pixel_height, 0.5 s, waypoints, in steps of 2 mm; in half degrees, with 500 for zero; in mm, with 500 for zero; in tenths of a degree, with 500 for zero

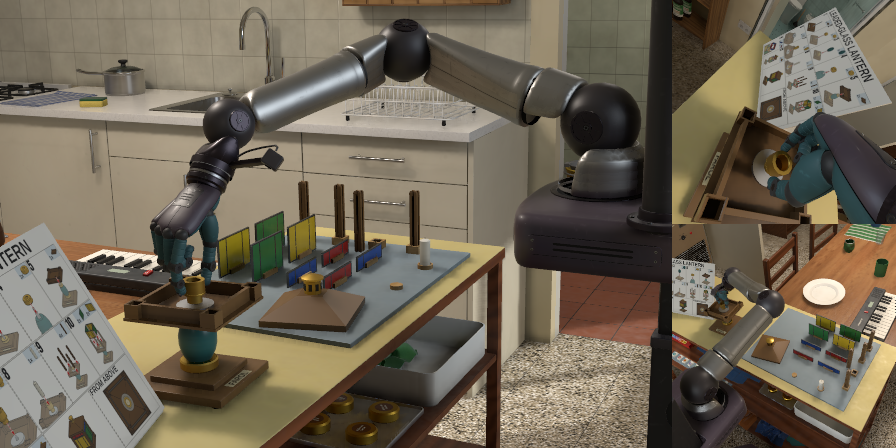R -216 445 1379, -1 100 0, -56 0 -83, 21, tips 15 22 124, 15 73 125, 6 43 74, -10 40 66, -22 39 59. Base. Camera 1460, -1 26 97, 100 3 0

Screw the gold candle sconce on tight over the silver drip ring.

R192281508498400499499t500500500i500500500m500500500r500500500l501500501 B500500500
